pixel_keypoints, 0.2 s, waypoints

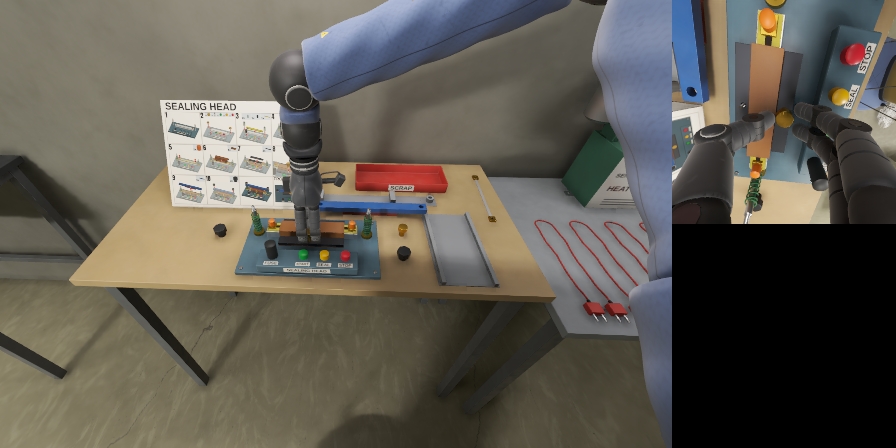R -65 12 725, 0 73 69, 5 69 -73, 24, tips 0 -24 177, 15 23 178, -15 22 178. Base. Head -4 43. Camera 573, 0 -72 -69

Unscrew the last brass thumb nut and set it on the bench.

R471448501477498499470514502t500500500i500500500m500500500 B500500500
